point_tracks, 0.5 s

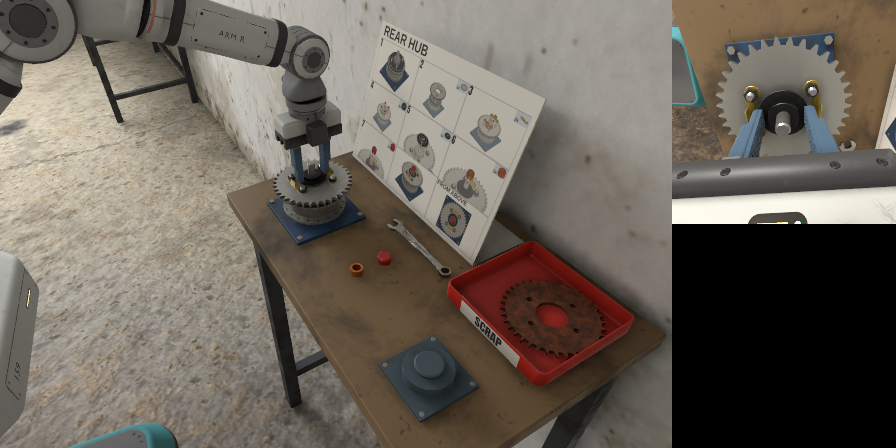R -45 -102 900, 4 76 65, 88 -33 34, 43. Base. Camera 605, -4 -76 -65
0: (306.1, 111.4, 0.822)
1: (296.1, 174.3, 0.889)
2: (325.6, 164.5, 0.911)
base: (0.000, 0.000, 0.000)

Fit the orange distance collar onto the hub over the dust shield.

0: (305.6, 98.3, 0.801)
1: (297.3, 163.1, 0.869)
2: (323.7, 154.6, 0.888)
